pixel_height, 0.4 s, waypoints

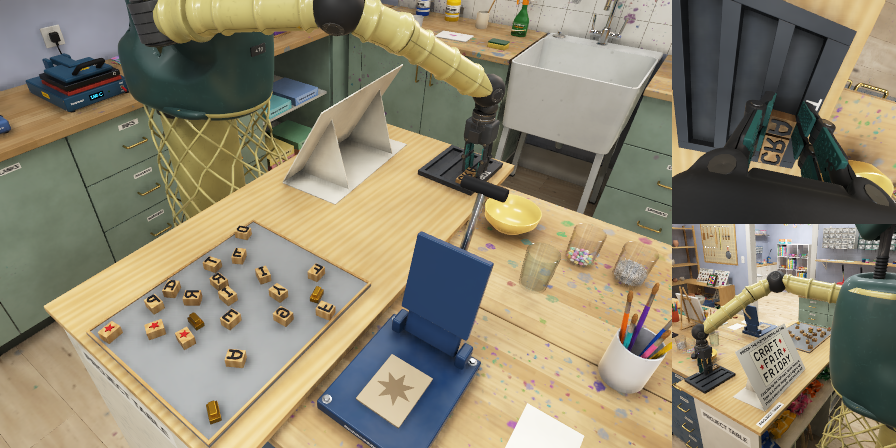R 414 730 1206, 2 100 -2, 77 -3 -64, 33. Base. Camera 770, 0 62 79, 100 0 0

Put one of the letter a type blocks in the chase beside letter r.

R474166038503500502491 B500500500
